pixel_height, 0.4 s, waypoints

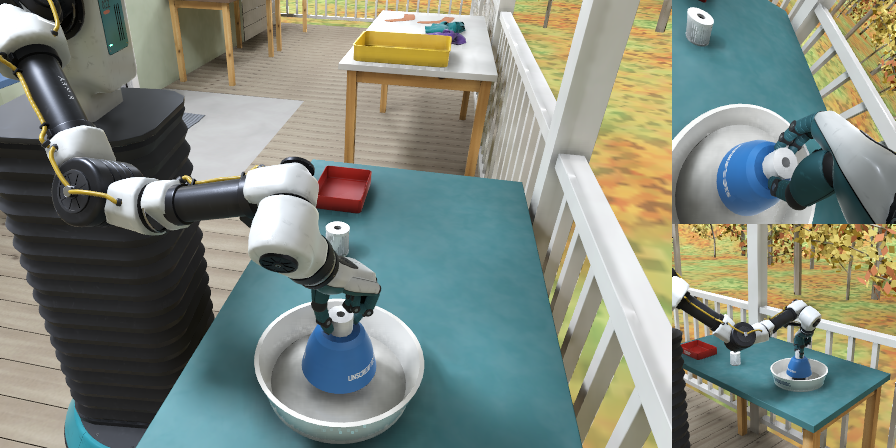R 17 510 555, -1 100 0, 77 1 64, 29, tips 15 25 124, 25 69 125, 6 69 124, -10 43 56, -22 42 51. Base. Camera 642, 1 53 85, 100 -2 0

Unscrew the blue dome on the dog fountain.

R339318133501449499485t502527491i497485496m500488496r500500500l501499501 B500500500
